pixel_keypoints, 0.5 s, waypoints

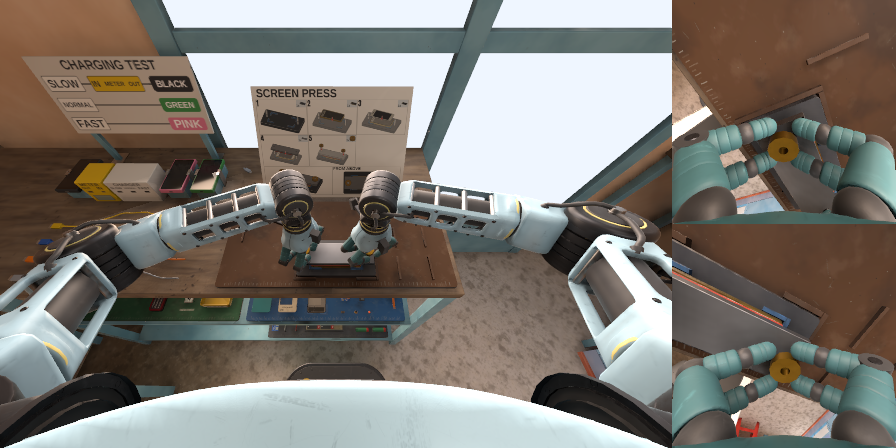R 78 74 614, 0 56 83, 89 -39 25, 12, tips 19 -14 109, 19 14 109, -19 14 109, -19 -14 109. L -79 73 616, 0 56 83, 40 -76 51, 13, tips 19 14 109, 19 -14 109, -19 -14 109, -19 14 109. Base. Head 0 56. Camera 594, 0 -56 -83

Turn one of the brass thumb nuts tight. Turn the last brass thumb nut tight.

R536504500532551492528535507t500500500i500501500m500500500r500499500 L462504500465538494472546507t500500500i500499500m500498501r500500500 B500500501 E500500
